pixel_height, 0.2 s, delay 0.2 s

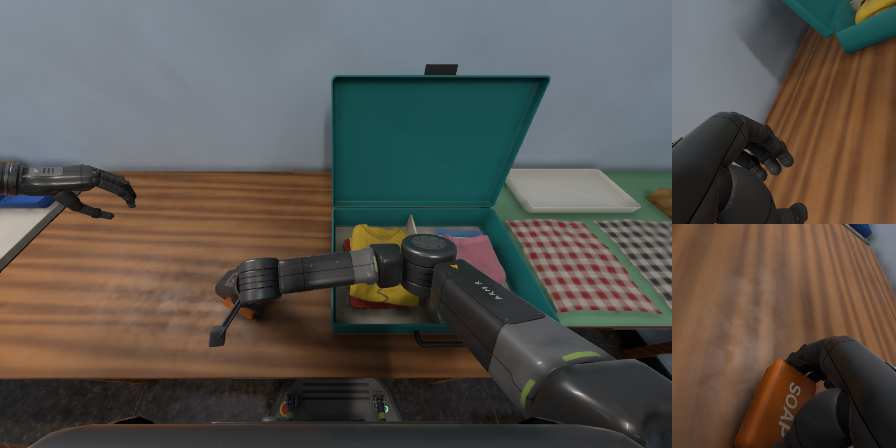R -231 563 194, 0 100 0, -91 1 41, 90, tips 15 -6 125, 21 99 126, 4 99 126, -12 99 122, -27 97 106. L -502 385 349, 17 98 13, -79 21 -58, 36, tips 15 -21 124, 21 -72 125, 4 -72 125, -13 -73 122, -28 -74 110. Base. Head 0 48. Camera 587, 0 78 62, 100 0 0

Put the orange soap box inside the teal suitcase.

R239297054500500500484t501515502i500490502m500498500r500497501l500500500 L117207202500500500501t500500500i500500500m500501500r500500500l500500500 B500500500
